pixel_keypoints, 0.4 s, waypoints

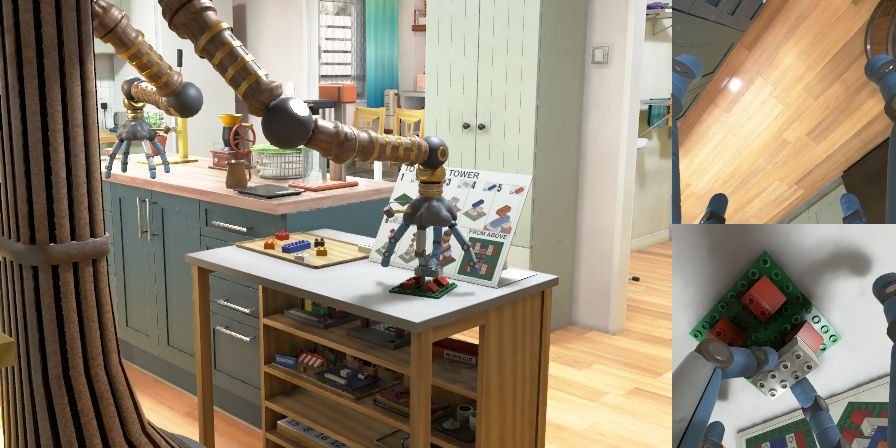R 230 105 1979, 0 98 19, 44 -17 88, 25, tips 0 -22 178, 116 0 177, 0 23 178, -115 0 177. L -683 -182 2768, 0 98 19, 64 14 -76, 195, tips 0 110 179, 110 0 179, 0 -110 179, -110 0 179. Base. Camera 529, 0 -98 -19

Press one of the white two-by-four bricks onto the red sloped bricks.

R592497501589570505593566498t500516491i500500500m500475485r500500500 L301368500 B500500500
